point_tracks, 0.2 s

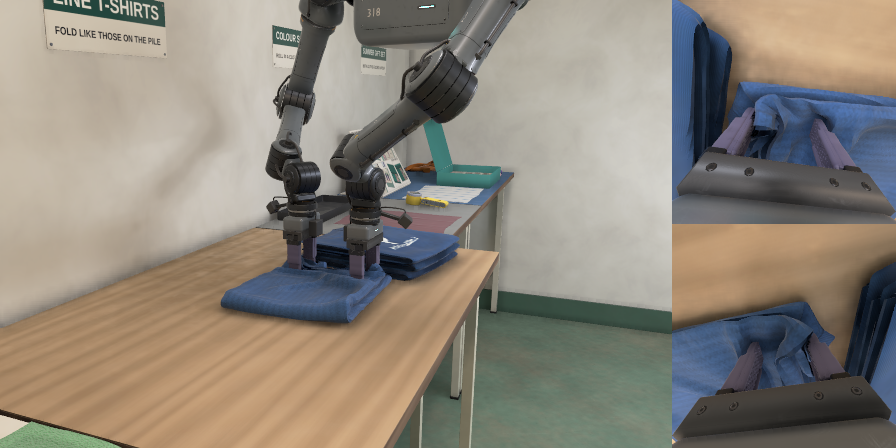R -79 99 1422, -1 98 21, 42 -19 89, 61. L 64 116 1344, 0 98 21, -42 19 -89, 75. Base. Camera 423, 0 -98 -21
0: (301.0, 214.9, 1.396)
1: (292.9, 269.7, 1.386)
2: (309.3, 261.1, 1.458)
10: (364.5, 222.5, 1.318)
11: (355.4, 281.7, 1.302)
12: (371.8, 269.9, 1.386)
base: (0.000, 0.000, 0.000)

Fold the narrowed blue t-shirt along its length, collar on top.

0: (301.0, 214.9, 1.396)
1: (292.9, 269.8, 1.385)
2: (309.3, 261.1, 1.457)
10: (364.6, 222.6, 1.317)
11: (355.3, 282.0, 1.299)
12: (372.2, 269.9, 1.387)
